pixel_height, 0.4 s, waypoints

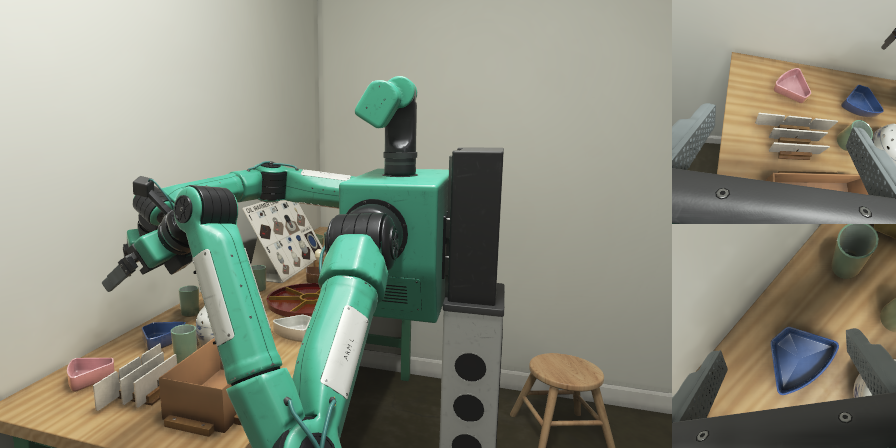R -471 355 1223, -27 84 48, 87 0 49, 100. L -339 242 824, -70 56 44, 46 -13 88, 110. Base. Camera 559, 0 20 98, 100 1 0

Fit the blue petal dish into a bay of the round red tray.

R143320065500500501435 L138268317 B500500500
